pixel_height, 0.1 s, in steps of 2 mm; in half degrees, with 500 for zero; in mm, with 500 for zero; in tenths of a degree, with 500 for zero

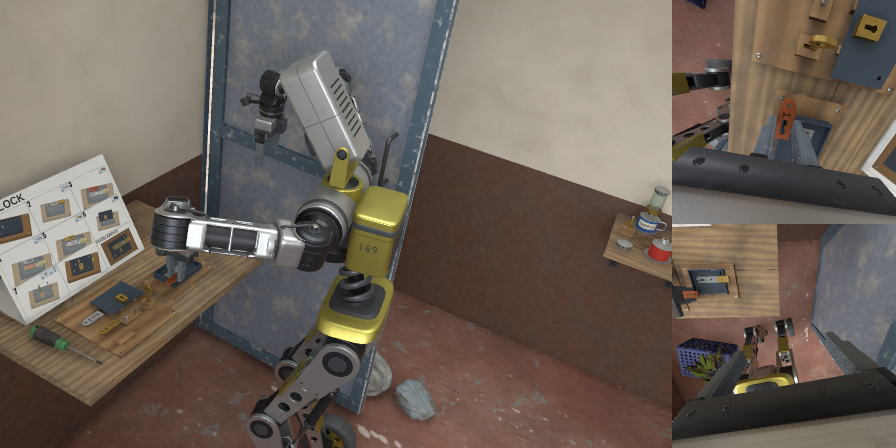R -74 853 1693, 0 100 0, 28 0 96, 110. L -275 1125 1448, 0 100 0, -88 0 47, 21. Base. Camera 2005, 8 53 85, 99 -14 0

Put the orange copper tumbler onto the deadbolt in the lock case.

R266153576 L175263440501500500479
